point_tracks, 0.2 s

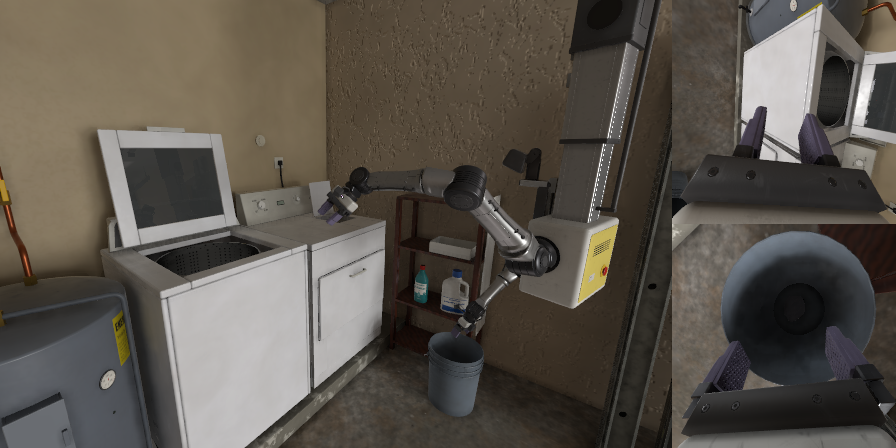R 700 607 1739, -28 84 46, 83 -3 56, 94. L -32 -27 1070, -71 69 14, -58 -69 42, 42. Base. Camera 1465, 0 -97 -24
0: (469.4, 315.7, 1.684)
1: (453.0, 333.0, 1.708)
2: (465.2, 328.4, 1.771)
10: (350.8, 191.0, 1.054)
11: (320.8, 209.2, 1.083)
12: (331.0, 221.4, 1.057)
base: (0.000, 0.000, 0.000)

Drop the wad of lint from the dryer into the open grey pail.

0: (470.9, 311.6, 1.673)
1: (454.4, 329.1, 1.697)
2: (466.6, 324.6, 1.760)
10: (350.7, 190.9, 1.054)
11: (320.8, 209.2, 1.083)
12: (330.9, 221.2, 1.057)
